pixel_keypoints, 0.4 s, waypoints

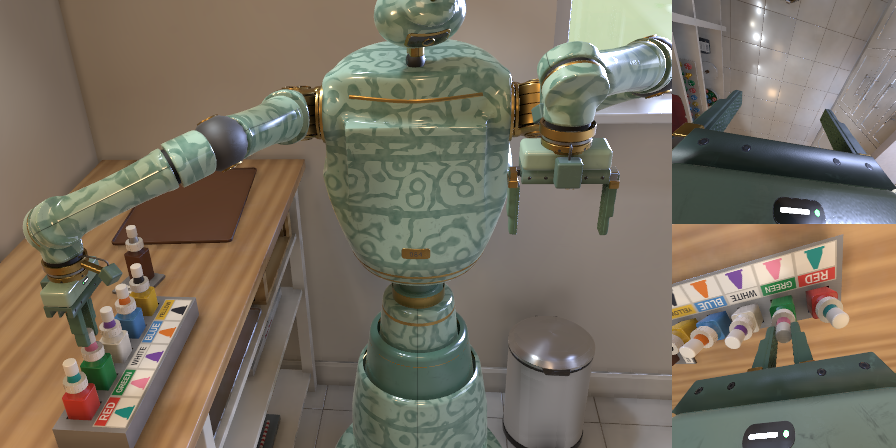R -415 183 1192, 6 87 48, -13 49 -86, 20. L 308 0 993, 6 87 49, 99 0 -14, 110. Base. Camera 1746, -6 -87 -49

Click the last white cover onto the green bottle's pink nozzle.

R235574501255658494249669508 L727380501767499500671498500 B500500500
